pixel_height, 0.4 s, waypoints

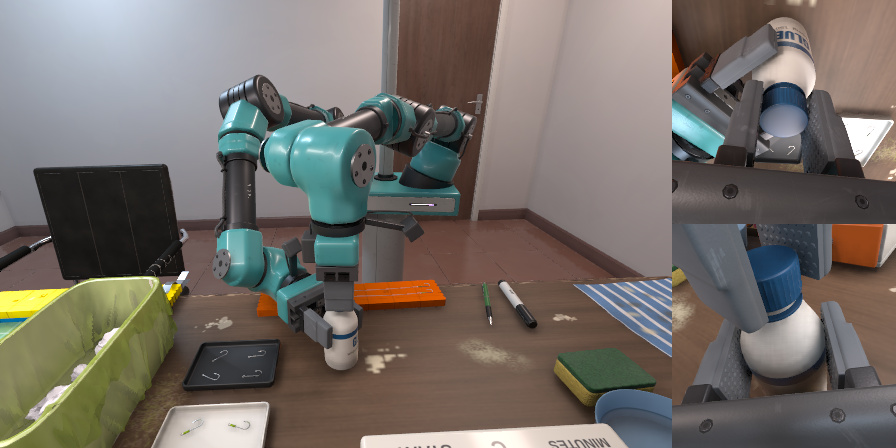R -1 325 404, 66 7 -75, -75 0 -66, 50. L 0 271 404, 0 100 1, -7 1 -100, 31. Camera 391, -1 37 93, 100 2 0

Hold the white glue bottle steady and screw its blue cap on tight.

R340323067499500501492 L339294118501587501470
